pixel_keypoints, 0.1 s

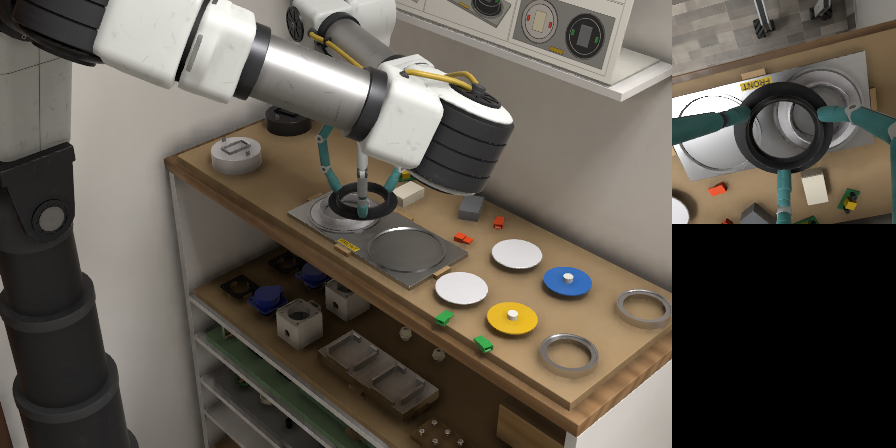R 40 -45 1432, 2 83 55, 3 -55 83, 74, tips 0 -44 199, 37 22 199, -37 22 199. Base. Camera 1688, -2 -84 -55

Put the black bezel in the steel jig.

R557373473559503477553461470t500514498i483490497m517490497 B500500500
